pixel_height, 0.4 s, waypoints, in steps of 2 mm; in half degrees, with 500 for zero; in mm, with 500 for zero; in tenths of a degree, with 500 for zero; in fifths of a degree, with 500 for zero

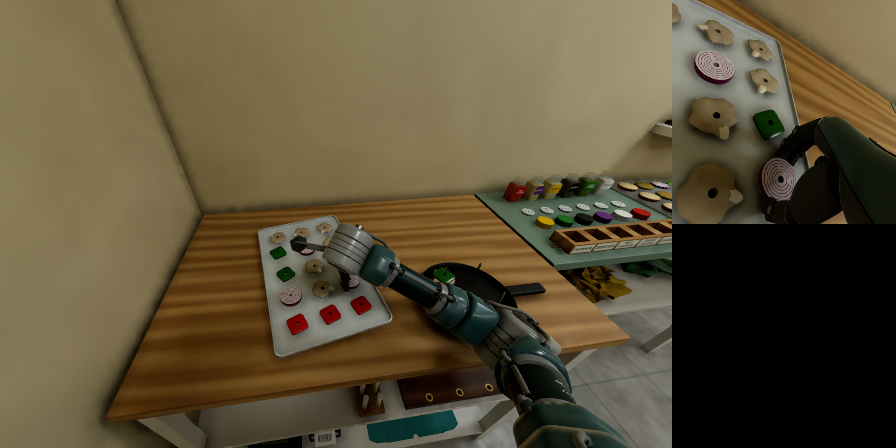R 32 494 422, 0 100 -1, 25 1 97, 43, tips 15 17 124, 24 74 125, 7 75 125, -10 40 64, -22 39 58. Base. Head -14 37. Camera 1373, 0 61 79, 100 0 0

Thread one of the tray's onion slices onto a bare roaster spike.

R360265464500500500484t501507499i500497499m500496499r500500496l501500497 B500500500
